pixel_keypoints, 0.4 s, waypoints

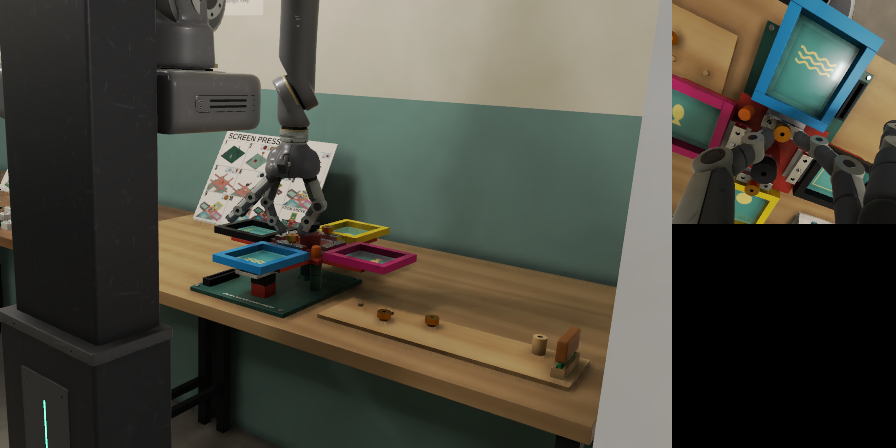R -95 1 1420, -4 97 22, -97 -9 20, 25, tips 0 -25 176, 30 124 157, 0 23 178, -30 124 157. Base. Camera 1267, 5 -97 -22

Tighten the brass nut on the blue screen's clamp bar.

R457418499461500510449503489t500506500i500500500m500494500r500500500
